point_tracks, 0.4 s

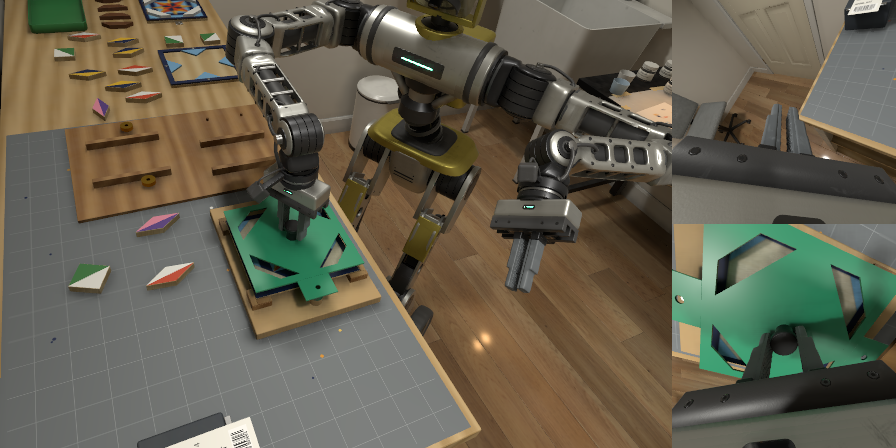R -81 7 904, -12 71 70, -83 -46 31, 31. L 259 82 685, -33 91 -24, -64 -3 77, 8. Base. Camera 725, 12 -71 -69
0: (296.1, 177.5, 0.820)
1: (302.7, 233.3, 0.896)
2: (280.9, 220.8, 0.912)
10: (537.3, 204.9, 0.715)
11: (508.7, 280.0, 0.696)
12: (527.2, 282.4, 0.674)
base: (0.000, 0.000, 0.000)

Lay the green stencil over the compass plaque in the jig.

0: (294.7, 184.0, 0.831)
1: (294.8, 234.9, 0.911)
2: (286.2, 229.8, 0.918)
10: (537.4, 204.9, 0.715)
11: (508.4, 279.9, 0.696)
12: (527.5, 282.4, 0.674)
